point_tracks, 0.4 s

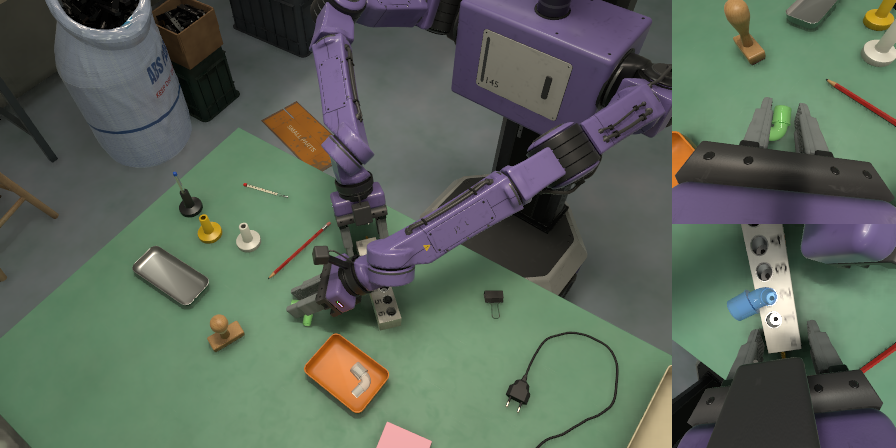R 60 44 1091, 19 83 52, -97 24 -3, 58. L -69 143 1031, -76 39 52, 14 -68 72, 31. Camera 933, -8 -59 -81
0: (355.4, 192.3, 1.028)
1: (385.3, 240.6, 1.092)
2: (346.4, 250.3, 1.089)
10: (348.1, 278.9, 0.969)
11: (299.8, 290.2, 1.049)
12: (294.6, 311.8, 1.013)

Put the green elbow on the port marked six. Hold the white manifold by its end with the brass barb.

0: (355.9, 192.5, 1.028)
1: (375.7, 243.3, 1.092)
2: (356.8, 248.0, 1.091)
10: (347.9, 279.2, 0.969)
11: (298.1, 297.0, 1.038)
12: (296.0, 305.5, 1.024)
